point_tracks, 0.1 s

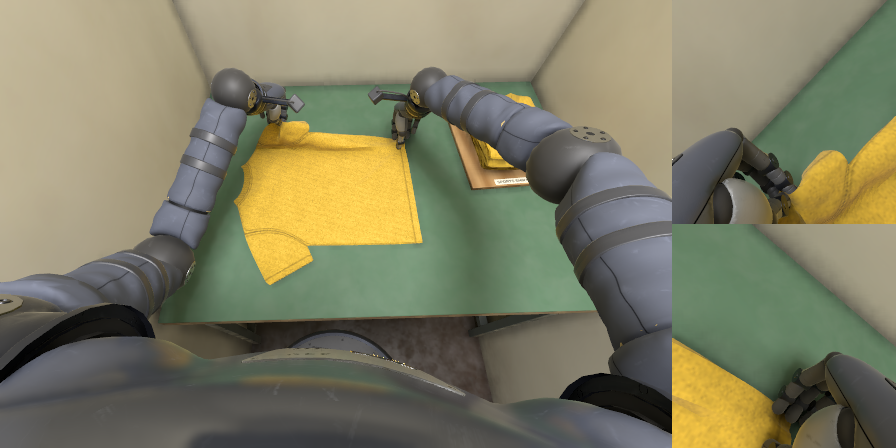R 166 -226 805, 0 63 78, 0 -78 63, 23, tips 15 27 125, 21 65 125, 4 65 125, -13 66 122, -28 69 110. L -136 -245 729, 1 37 93, -20 91 -36, 0, tips 11 -51 120, 21 -55 126, 4 -58 126, -12 -50 122, -28 -52 109. Base. Head 8 63. Camera 1416, 0 -45 -89
0: (405.4, 95.9, 0.712)
1: (398.2, 143.7, 0.792)
2: (396.0, 134.1, 0.819)
3: (0.015, 0.027, 0.125)
4: (0.021, 0.065, 0.125)
5: (0.004, 0.065, 0.125)
6: (-0.013, 0.066, 0.122)
7: (-0.028, 0.069, 0.110)
10: (268.5, 82.2, 0.618)
11: (277.9, 125.4, 0.726)
12: (280.2, 118.9, 0.733)
13: (0.011, -0.051, 0.120)
14: (0.021, -0.055, 0.126)
15: (0.004, -0.058, 0.126)
16: (-0.012, -0.050, 0.122)
17: (-0.028, -0.052, 0.109)
base: (0.000, 0.000, 0.000)
head: (0.133, 1.103)

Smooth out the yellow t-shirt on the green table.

0: (405.5, 94.5, 0.715)
1: (398.1, 141.8, 0.797)
2: (395.9, 131.5, 0.824)
3: (0.015, 0.027, 0.124)
4: (0.022, 0.067, 0.125)
5: (0.004, 0.066, 0.126)
6: (-0.013, 0.067, 0.122)
7: (-0.028, 0.069, 0.109)
13: (0.019, -0.073, 0.107)
14: (0.019, -0.035, 0.116)
15: (0.005, -0.047, 0.121)
